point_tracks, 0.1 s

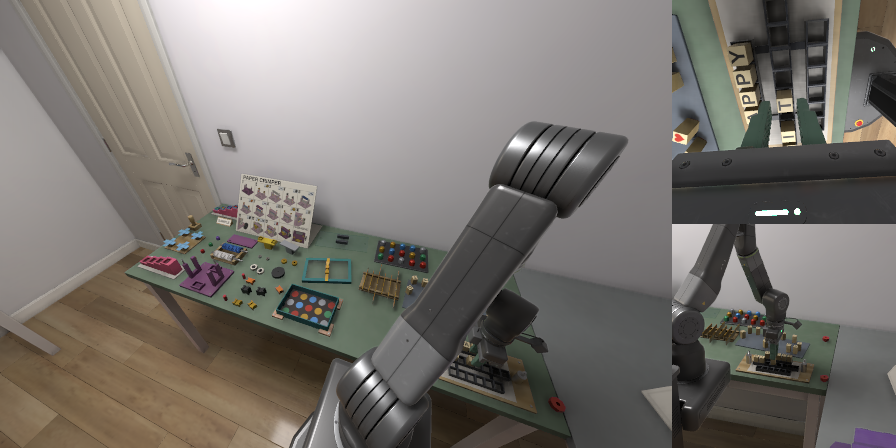R 399 378 641, 0 80 60, -34 56 -75, 27. Base. Camera 751, 0 -80 -60
0: (492.3, 333.9, 0.569)
1: (473.6, 346.9, 0.659)
2: (475.7, 363.5, 0.623)
base: (0.000, 0.000, 0.000)

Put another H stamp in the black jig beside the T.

0: (498.9, 322.9, 0.565)
1: (480.0, 337.8, 0.654)
2: (480.7, 353.3, 0.620)
